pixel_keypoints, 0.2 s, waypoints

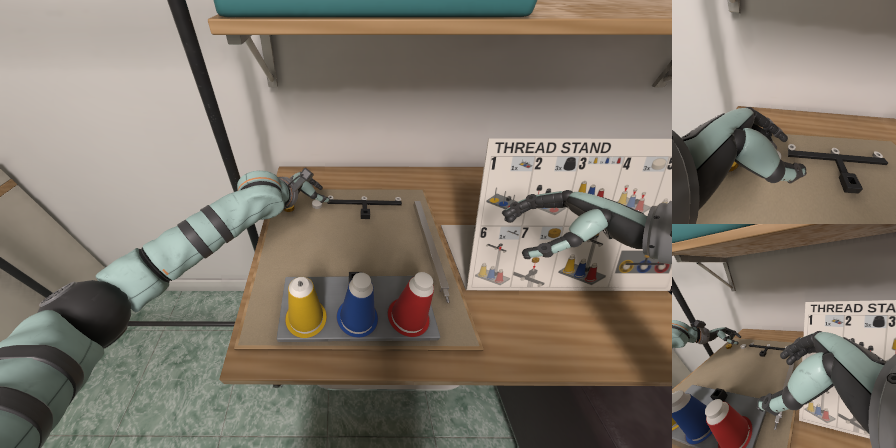R 257 10 367, -76 40 51, 11 -71 70, 60, tips 13 3 105, 18 75 105, 3 76 105. L -34 -76 650, 72 27 64, 34 66 -67, 25, tips 13 -14 105, 12 -65 105, 5 -36 62. Base. Head 0 31. Camera 1273, 0 -70 -71

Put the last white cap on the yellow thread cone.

R799450501696545496672480505t500500499i500501501m500500500 L441426556484459554477442557t500499500i499501500m500500500 B500500500
